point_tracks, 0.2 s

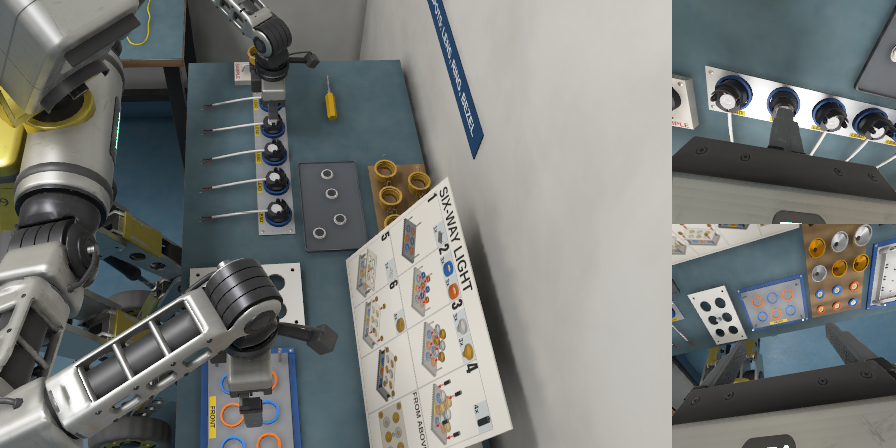R -106 188 794, -7 56 83, 11 83 -55, 110. L -139 -245 1387, -7 55 83, 10 83 -55, 0. Base. Camera 1081, 7 -56 -83
0: (246.8, 332.5, 0.695)
1: (249.0, 324.4, 0.830)
2: (253.0, 423.2, 0.759)
10: (271.5, 70.9, 1.288)
11: (272.4, 115.3, 1.382)
12: (272.0, 108.6, 1.393)
base: (0.000, 0.000, 0.000)

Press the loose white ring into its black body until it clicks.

0: (247.0, 332.5, 0.695)
1: (249.1, 324.4, 0.830)
2: (253.2, 423.2, 0.759)
10: (271.0, 70.4, 1.287)
11: (272.3, 119.9, 1.373)
12: (271.3, 103.3, 1.400)
